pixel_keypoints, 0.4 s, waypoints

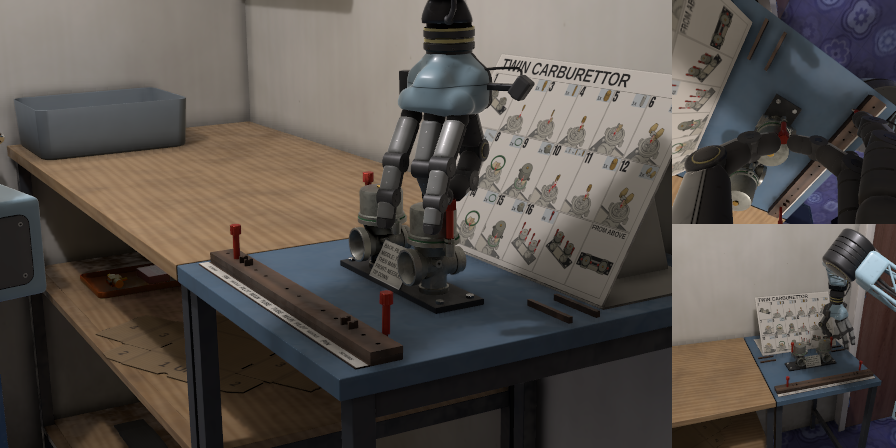R 137 -31 1345, 3 97 25, -56 22 -80, 7, tips 0 -16 159, 30 97 175, 0 14 161, -30 98 175. Base. Camera 1232, -3 -97 -24

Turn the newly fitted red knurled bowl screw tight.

R611311500614456500607463499t500499500i500501500m500501500r500500500 B500500500
